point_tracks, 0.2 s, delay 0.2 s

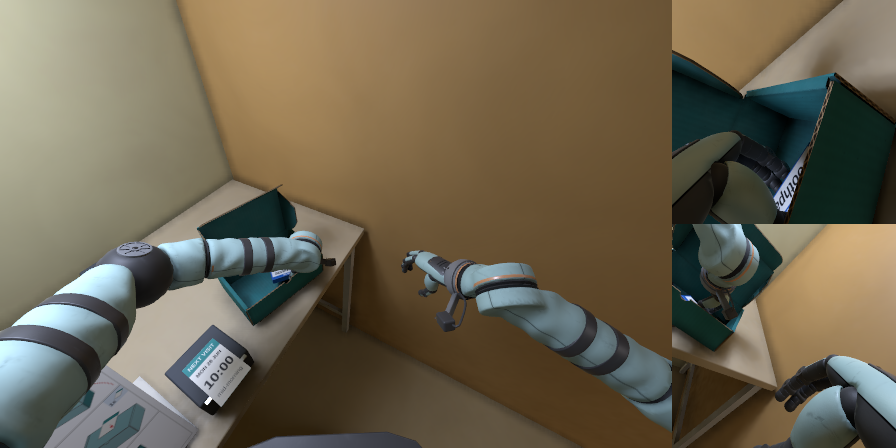R 166 118 544, -10 55 83, -41 -78 47, 43, tips 12 11 104, 18 67 106, 3 67 106. L -134 133 732, -21 77 60, 40 63 -67, 26, tips 13 -19 104, 18 -56 106, 3 -57 105. Base. Head -2 40. Camera 1441, 0 -72 -69
0: (438.2, 253.0, 0.445)
1: (422.1, 292.4, 0.529)
2: (405.6, 265.9, 0.559)
3: (0.012, 0.011, 0.104)
4: (0.018, 0.067, 0.106)
5: (0.003, 0.067, 0.106)
10: (292.7, 238.9, 0.659)
11: (290.4, 275.9, 0.717)
12: (285.9, 263.9, 0.747)
13: (0.013, -0.019, 0.104)
14: (0.018, -0.056, 0.106)
15: (0.003, -0.057, 0.105)
base: (0.000, 0.000, 0.000)
head: (-0.034, 0.695)

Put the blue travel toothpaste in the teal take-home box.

0: (438.1, 253.0, 0.445)
1: (422.0, 292.4, 0.529)
2: (405.5, 265.9, 0.559)
3: (0.013, 0.011, 0.105)
4: (0.018, 0.068, 0.106)
10: (292.8, 243.7, 0.671)
11: (289.9, 277.6, 0.734)
12: (287.0, 269.5, 0.754)
13: (0.014, -0.030, 0.102)
14: (0.018, -0.048, 0.104)
15: (0.003, -0.053, 0.104)
